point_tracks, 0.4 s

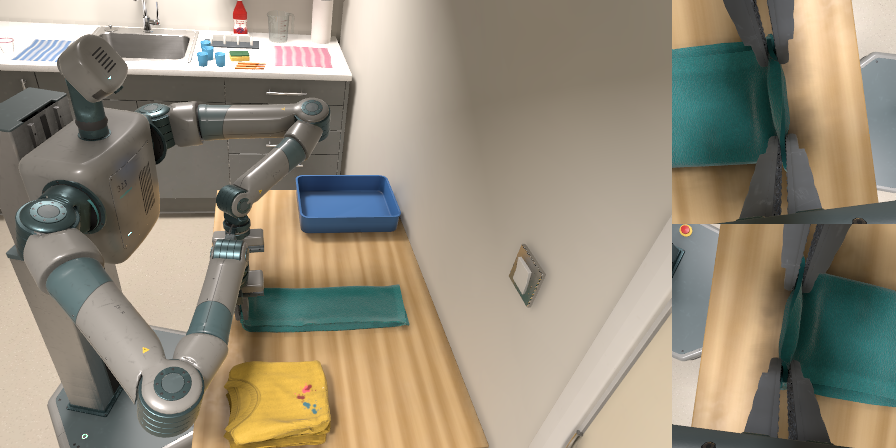R -243 233 1272, -5 63 77, 99 -6 11, 8. L -254 170 1354, 0 88 48, -99 6 -12, 6. Base. Camera 1798, 8 -79 -61
0: (235.8, 288.5, 1.179)
1: (235.2, 313.5, 1.271)
2: (246.3, 312.7, 1.274)
10: (238.5, 247.6, 1.296)
11: (237.6, 285.3, 1.352)
12: (247.3, 284.6, 1.355)
base: (0.000, 0.000, 0.000)

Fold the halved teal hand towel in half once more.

0: (242.0, 277.1, 1.159)
1: (240.8, 303.3, 1.250)
2: (251.0, 302.7, 1.253)
10: (244.6, 236.7, 1.276)
11: (242.6, 275.3, 1.331)
12: (252.3, 274.8, 1.335)
